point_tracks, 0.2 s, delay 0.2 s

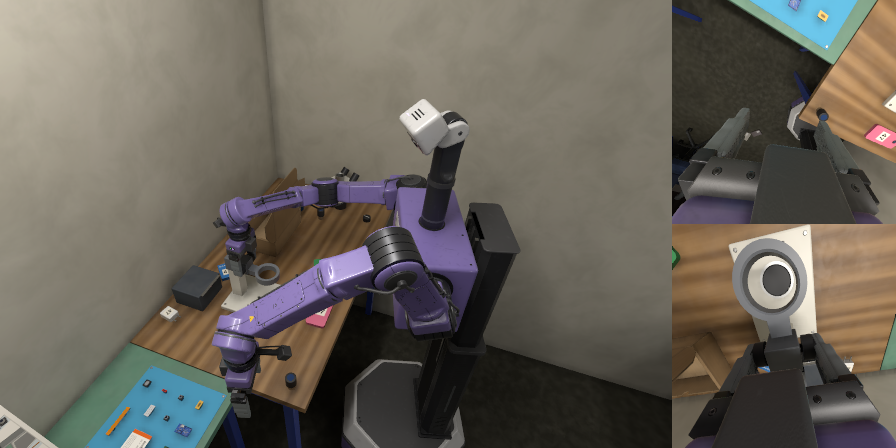R -294 128 1281, -2 77 64, -35 59 -73, 76. L -195 373 892, -2 77 63, 6 -63 77, 94. Base. Camera 1084, 2 -77 -63
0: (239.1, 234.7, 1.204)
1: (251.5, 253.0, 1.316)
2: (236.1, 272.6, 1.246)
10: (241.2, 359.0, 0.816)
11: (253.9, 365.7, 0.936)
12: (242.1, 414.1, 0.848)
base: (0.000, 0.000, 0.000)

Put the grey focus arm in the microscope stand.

0: (239.2, 234.6, 1.203)
1: (252.9, 251.2, 1.321)
2: (234.7, 274.6, 1.238)
10: (241.5, 359.1, 0.815)
11: (254.1, 365.7, 0.935)
12: (242.4, 414.2, 0.847)
